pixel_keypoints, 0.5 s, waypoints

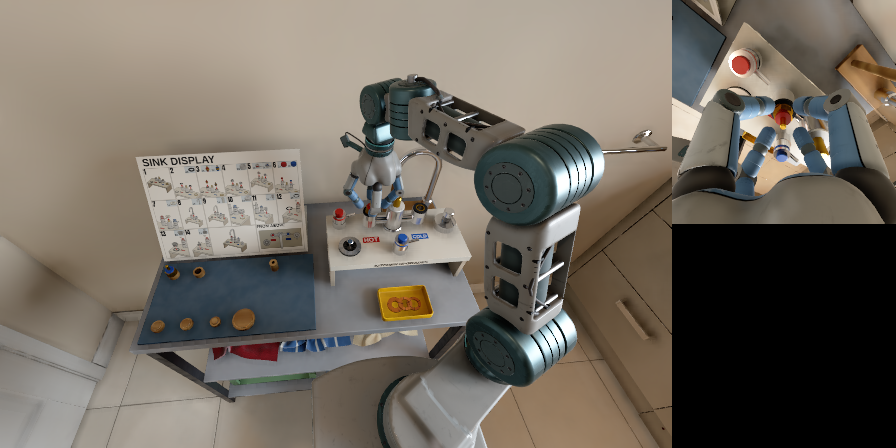R 90 -54 722, 1 64 77, 100 0 -1, 40, tips 0 -29 158, 28 0 157, 0 30 158, -29 0 157. Base. Head -5 50. Camera 722, 0 -64 -77

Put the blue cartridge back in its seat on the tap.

R519391442503457444530451457t500499499i500500500m500500500r499500500 B500500500
